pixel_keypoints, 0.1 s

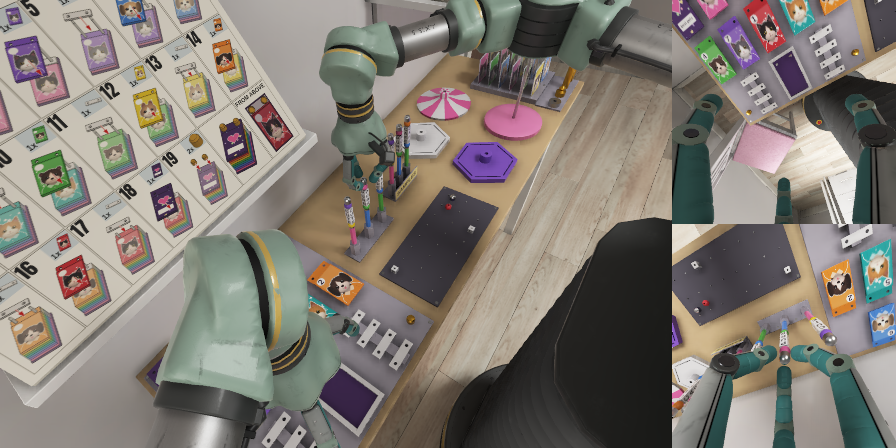R 53 -91 706, 14 60 79, -99 7 12, 19, tips 0 -18 147, 15 9 147, -15 9 147. L -29 188 424, 14 60 78, 59 -69 42, 142, tips 0 82 147, 71 -41 147, -71 -41 147. Camera 699, -14 -60 -79

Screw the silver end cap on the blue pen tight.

R521358504538429505515434501t500501500i500500500m500500500 L449688500
